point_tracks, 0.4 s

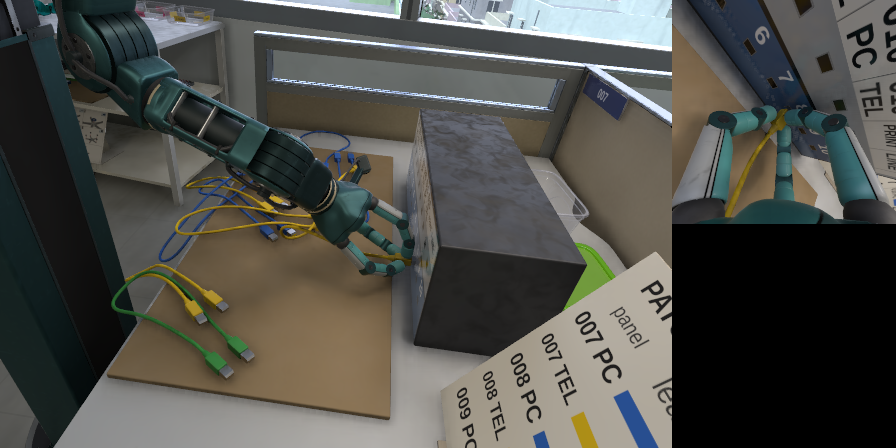R 97 48 628, 77 57 28, 22 18 -96, 13, tips 0 -19 151, 9 5 149, -14 8 150. Base. Camera 442, 7 -82 -57
0: (338.2, 208.5, 0.595)
1: (395.4, 251.9, 0.645)
2: (403.5, 257.5, 0.612)
3: (0.000, -0.019, 0.151)
4: (0.009, 0.005, 0.149)
5: (-0.014, 0.008, 0.150)
base: (0.000, 0.000, 0.000)

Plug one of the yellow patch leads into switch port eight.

0: (335.9, 208.9, 0.596)
1: (394.8, 253.1, 0.639)
2: (399.5, 256.5, 0.620)
3: (0.000, -0.010, 0.147)
4: (-0.001, -0.001, 0.144)
5: (-0.002, 0.001, 0.145)
